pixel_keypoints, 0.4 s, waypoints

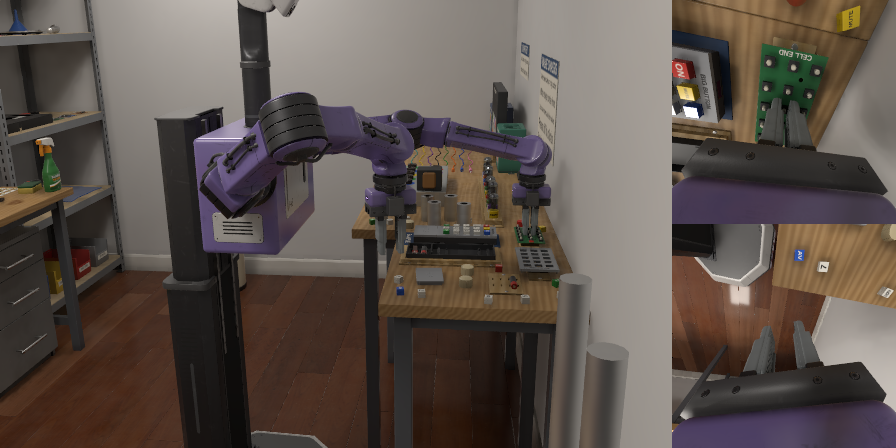R 112 47 1395, 3 96 28, 98 -8 17, 28. L 517 16 1822, 3 96 28, 98 2 -17, 10. Base. Camera 589, -3 -96 -29

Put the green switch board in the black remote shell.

R553448499540534499566531500 L679426481680493484673493480 B501500500
